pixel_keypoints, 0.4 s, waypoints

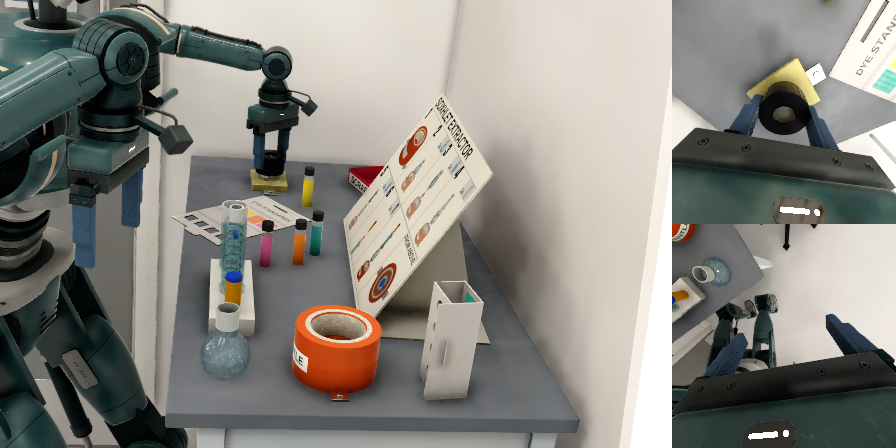R -256 13 1012, -11 92 39, -19 36 -91, 110. L -140 -137 1913, -10 92 39, -64 24 -73, 59. Base. Camera 1539, 10 -92 -39

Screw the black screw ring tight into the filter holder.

R275363500297484501249549501 L438323501417401515450406487 B500500500
